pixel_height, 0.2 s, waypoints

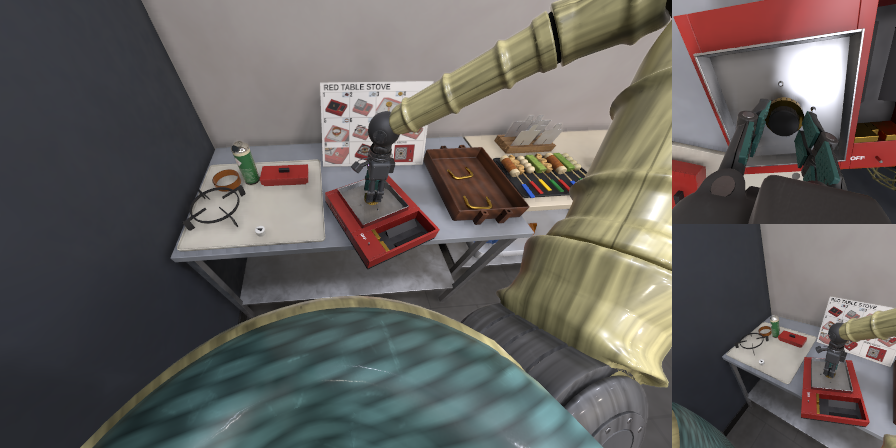R 128 551 559, 0 100 0, 4 0 -100, 46. Head -17 53. Camera 654, 0 80 61, 100 0 0

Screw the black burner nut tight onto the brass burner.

R372191105500501500507
